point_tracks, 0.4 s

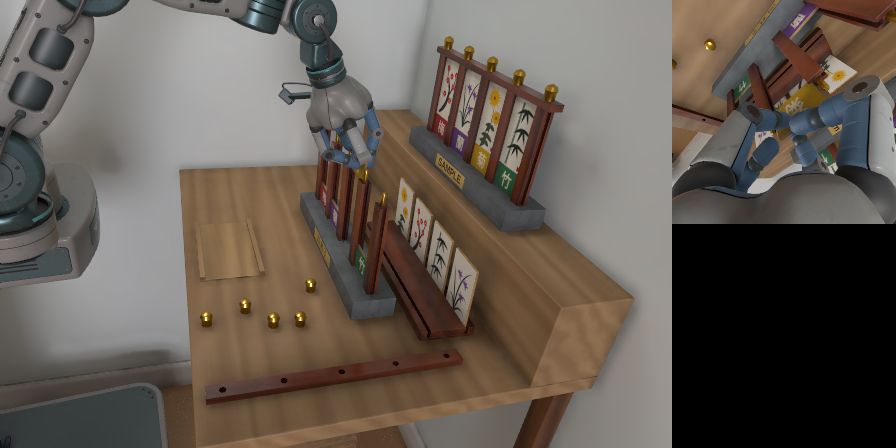R 37 -109 905, 30 74 60, 91 -41 5, 0, tips 0 -1 152, 21 0 125, 0 17 161, -21 0 125. Base. Camera 595, 9 -86 -50
0: (335.7, 100.5, 0.833)
1: (351.2, 163.3, 0.905)
2: (361.6, 158.7, 0.905)
3: (0.000, -0.001, 0.152)
4: (0.021, 0.000, 0.125)
5: (0.000, 0.017, 0.161)
6: (-0.021, 0.000, 0.125)
base: (0.000, 0.000, 0.000)

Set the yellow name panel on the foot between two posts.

0: (332.3, 108.7, 0.841)
1: (349.9, 170.1, 0.911)
2: (360.1, 165.2, 0.912)
3: (0.000, 0.000, 0.152)
5: (0.000, 0.013, 0.159)
